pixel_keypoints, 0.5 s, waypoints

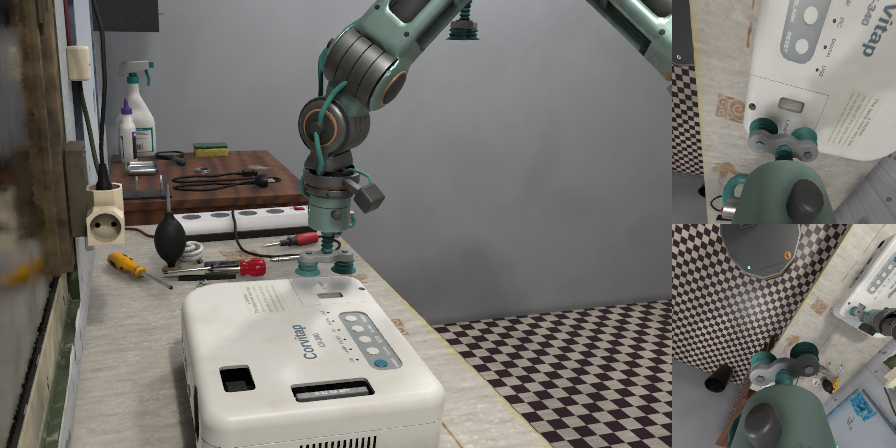R 182 -264 989, -2 96 28, -48 23 -85, 40. L -13 60 886, -6 95 32, -96 3 -29, 40. Camera 1154, 2 -96 -28

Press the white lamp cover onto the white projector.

R631115500 L498331469
